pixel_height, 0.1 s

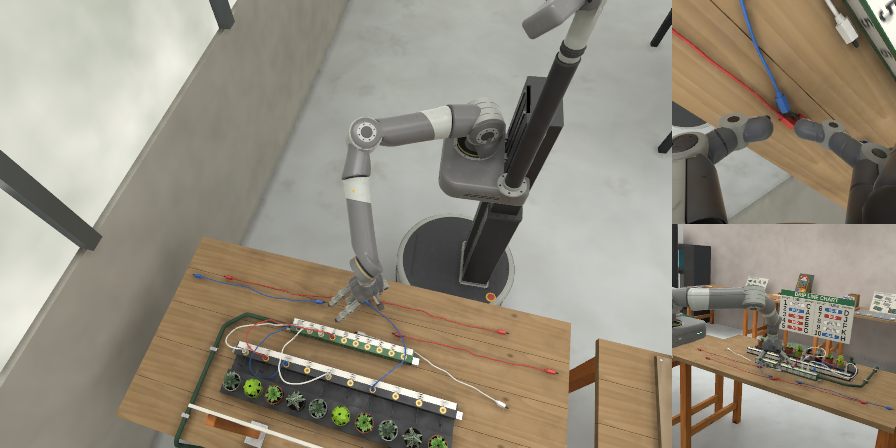R -27 1478 544, -3 100 0, -91 -3 -41, 20, tips 0 -23 158, 30 125 157, 0 20 160, -30 125 157. Base. Camera 1547, -8 86 50, 100 9 0

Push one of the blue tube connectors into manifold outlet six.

R365299053501498497499t500500500m500500500r500500500 B500500500
